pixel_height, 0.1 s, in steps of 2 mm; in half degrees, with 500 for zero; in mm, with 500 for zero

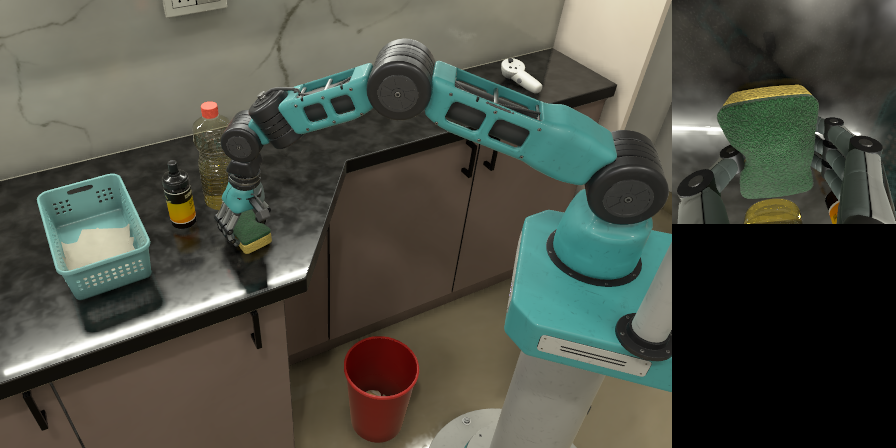R -183 812 926, -11 99 1, -81 -9 -58, 47, tips 0 -36 122, 19 26 123, 0 26 123, -19 25 123. Camera 1652, 0 65 76, 100 -1 0

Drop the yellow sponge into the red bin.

R240235420500500500483t500508499i500497500m500496499r500496499
